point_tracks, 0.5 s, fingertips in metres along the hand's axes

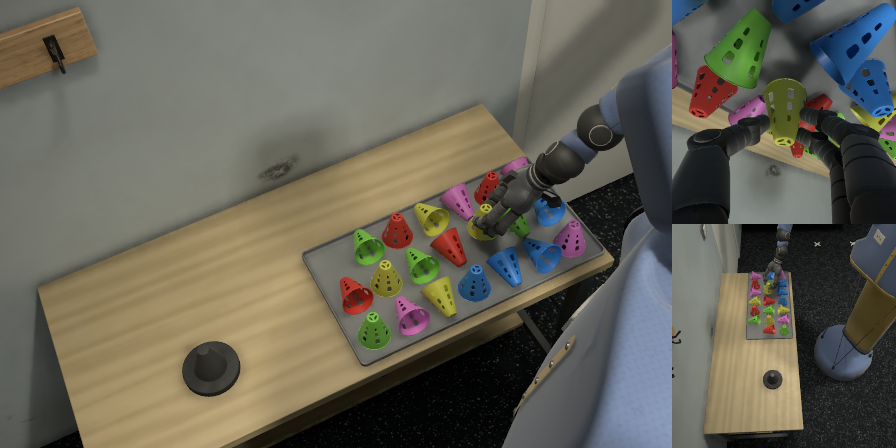R 339 -24 1807, -42 39 82, -34 77 -54, 33, tips 0 -29 177, 15 29 178, -15 24 178. Base. Camera 1570, -8 -59 -80
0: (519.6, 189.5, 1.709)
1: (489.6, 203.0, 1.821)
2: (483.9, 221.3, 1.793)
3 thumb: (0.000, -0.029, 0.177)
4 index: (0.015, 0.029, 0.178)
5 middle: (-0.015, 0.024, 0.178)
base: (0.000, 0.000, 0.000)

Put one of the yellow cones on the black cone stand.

0: (521.4, 175.4, 1.673)
1: (489.9, 192.8, 1.781)
2: (485.8, 205.9, 1.761)
3 thumb: (0.000, -0.019, 0.174)
4 index: (0.015, 0.020, 0.176)
5 middle: (-0.015, 0.017, 0.176)
